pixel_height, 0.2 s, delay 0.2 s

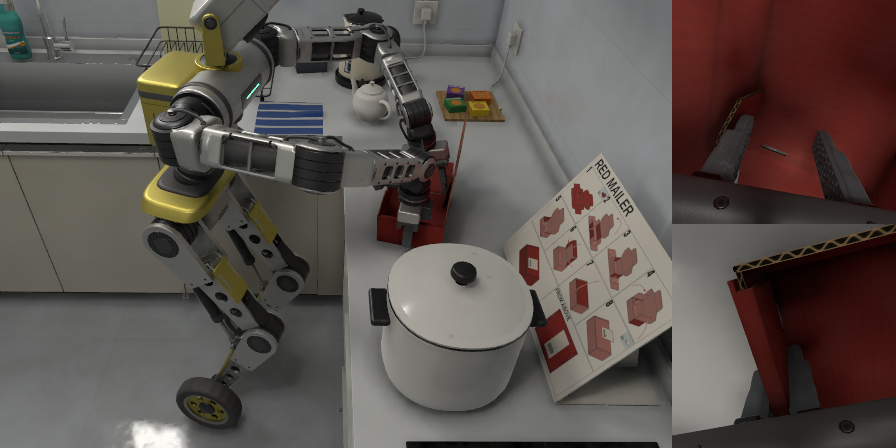R 187 878 993, 0 100 0, 26 0 97, 9. L 260 852 1161, 27 96 -9, -93 29 24, 54. Base. Camera 896, 1 64 77, 100 -2 0

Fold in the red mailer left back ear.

R406239017500500501498 L423171075505500513501 B500500500
